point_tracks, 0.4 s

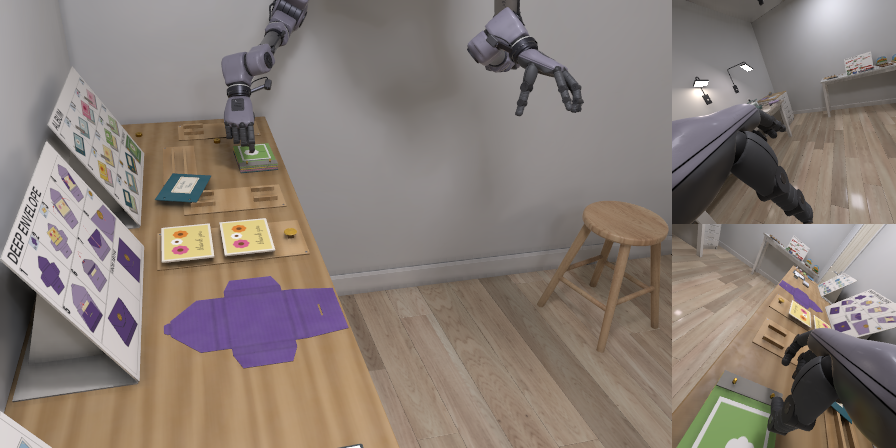R -237 -205 1696, 2 89 46, 11 46 -88, 28, tips 15 18 114, 24 78 113, 5 45 81, -11 40 69, -27 37 60. L 452 -250 1352, -2 100 2, -73 -3 68, 96, tips 15 12 123, 26 -105 124, 5 -106 125, -16 -106 122, -40 -102 103. Base. Camera 752, 3 -86 -50
0: (243.8, 104.4, 1.641)
1: (247.9, 144.4, 1.717)
2: (247.7, 150.6, 1.675)
3: (0.015, 0.018, 0.114)
4: (0.024, 0.078, 0.113)
5: (0.005, 0.045, 0.081)
6: (-0.011, 0.040, 0.069)
7: (-0.027, 0.037, 0.060)
10: (545.5, 51.7, 1.349)
11: (518.9, 109.9, 1.391)
12: (570.4, 104.7, 1.312)
13: (0.015, 0.012, 0.123)
14: (0.026, -0.105, 0.124)
15: (0.005, -0.106, 0.125)
16: (-0.016, -0.106, 0.122)
17: (-0.040, -0.102, 0.103)
base: (0.000, 0.000, 0.000)

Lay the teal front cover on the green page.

0: (243.8, 104.4, 1.641)
1: (248.1, 140.2, 1.747)
2: (247.6, 155.2, 1.645)
3: (0.015, -0.038, 0.107)
4: (0.029, 0.133, 0.105)
5: (0.005, 0.128, 0.109)
6: (-0.019, 0.130, 0.104)
7: (-0.045, 0.125, 0.083)
